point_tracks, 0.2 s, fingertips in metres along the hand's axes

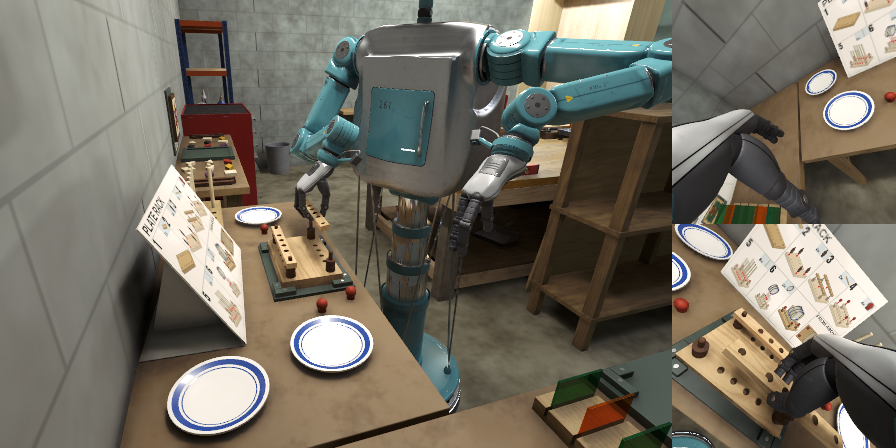R -54 -27 1028, 13 89 43, -94 25 -23, 19, tips 15 30 124, 24 64 125, 6 64 125. L 236 19 661, -1 92 39, 69 -28 67, 96, tips 15 12 123, 21 -106 124, 4 -106 125. Base. Camera 516, 1 -92 -39
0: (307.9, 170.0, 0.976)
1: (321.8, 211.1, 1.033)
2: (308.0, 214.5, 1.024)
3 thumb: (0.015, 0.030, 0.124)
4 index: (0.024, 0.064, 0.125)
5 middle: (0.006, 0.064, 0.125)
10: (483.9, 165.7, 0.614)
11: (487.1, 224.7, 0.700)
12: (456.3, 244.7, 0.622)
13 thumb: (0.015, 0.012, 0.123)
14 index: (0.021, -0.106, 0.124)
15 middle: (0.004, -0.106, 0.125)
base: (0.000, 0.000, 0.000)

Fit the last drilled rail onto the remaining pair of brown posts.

0: (311.2, 177.3, 0.942)
1: (323.2, 219.9, 0.996)
2: (314.4, 222.3, 0.991)
3 thumb: (0.017, 0.049, 0.118)
4 index: (0.023, 0.057, 0.123)
5 middle: (0.006, 0.053, 0.121)
10: (484.0, 165.7, 0.614)
11: (487.1, 224.7, 0.700)
12: (456.3, 244.7, 0.623)
